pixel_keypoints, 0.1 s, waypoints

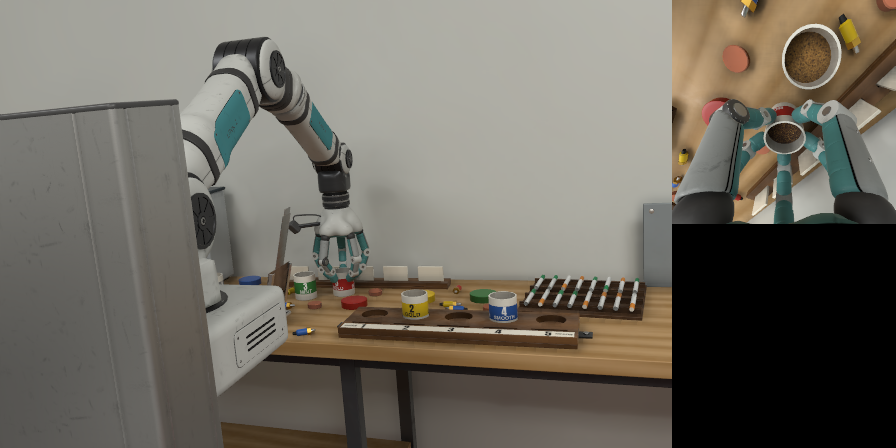R 14 109 1478, 9 98 18, 63 -20 75, 42, tips 0 -29 146, 28 -9 145, 17 24 146, -17 23 146, -27 -9 146. Base. Camera 427, -9 -98 -18

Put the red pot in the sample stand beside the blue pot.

R501478497499562500512555493t500513494i481506490m488483490r512483490l519507490 B500500500
